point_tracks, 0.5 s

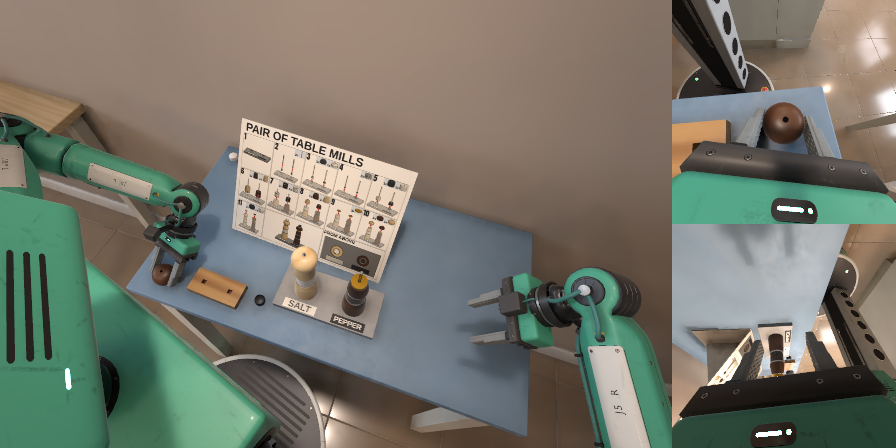R 264 181 639, -53 39 75, -15 83 -54, 60. L -421 123 837, -43 86 29, -81 -50 29, 54. Base. Camera 806, 4 -54 -84
0: (539.3, 306.5, 0.549)
1: (474.9, 299.8, 0.661)
2: (478.0, 341.7, 0.618)
10: (177.3, 231.6, 0.802)
11: (153.0, 265.1, 0.848)
12: (173.2, 281.6, 0.827)
base: (0.000, 0.000, 0.000)

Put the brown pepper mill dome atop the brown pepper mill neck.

0: (539.2, 306.6, 0.549)
1: (474.8, 299.8, 0.661)
2: (477.9, 341.7, 0.617)
10: (181.2, 224.4, 0.740)
11: (160.4, 267.4, 0.779)
12: (181.4, 277.8, 0.767)
